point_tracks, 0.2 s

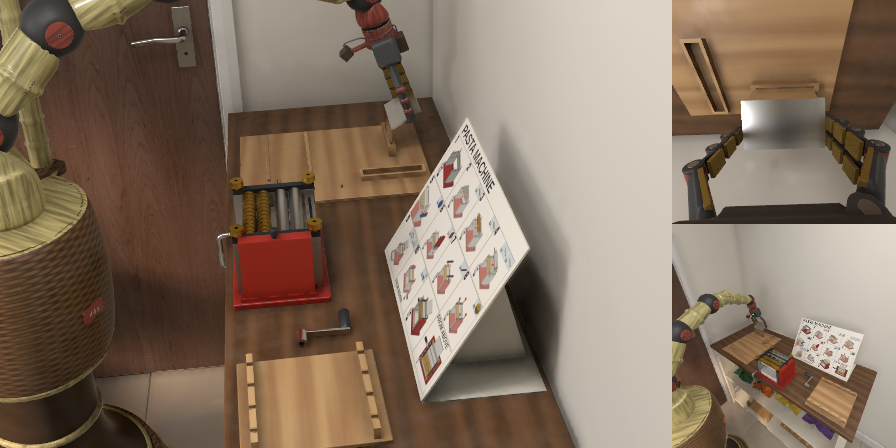R 154 -256 2168, 36 78 51, -10 -52 85, 119. Base. Camera 1026, -5 -85 -52
0: (387.8, 57.6, 2.106)
1: (411.1, 119.1, 2.109)
2: (401.1, 92.5, 2.227)
base: (0.000, 0.000, 0.000)

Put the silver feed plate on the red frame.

0: (383.4, 50.8, 2.063)
1: (406.6, 112.9, 2.070)
2: (397.2, 87.2, 2.181)
